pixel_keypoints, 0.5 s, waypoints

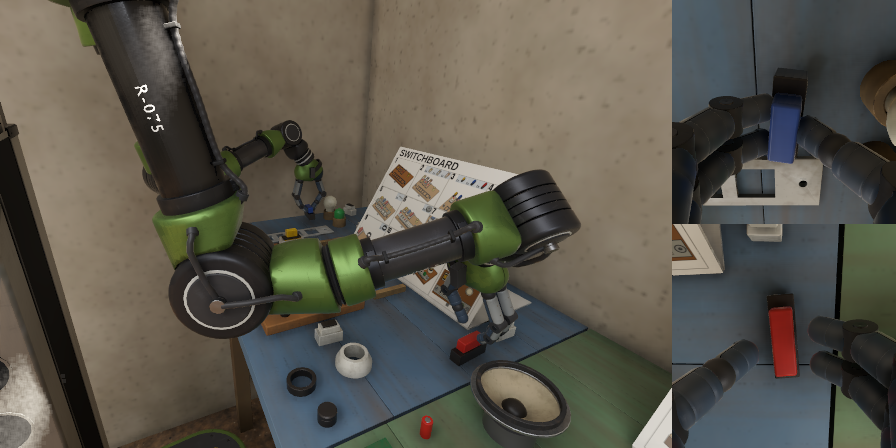R 221 158 550, 17 86 47, 52 32 -79, 29, tips 0 -23 145, 12 22 146, -12 23 147. L -87 -57 1106, -3 93 36, 93 -11 35, 9, tips 0 14 144, 12 -13 146, -12 -13 146. Base. Camera 1226, 3 -93 -36

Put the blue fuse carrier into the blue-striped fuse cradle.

R638555500623633503651660496t500500500i500500500m500500500 L470400377472463376466462389t500475487i500524488m500524488 B500500500
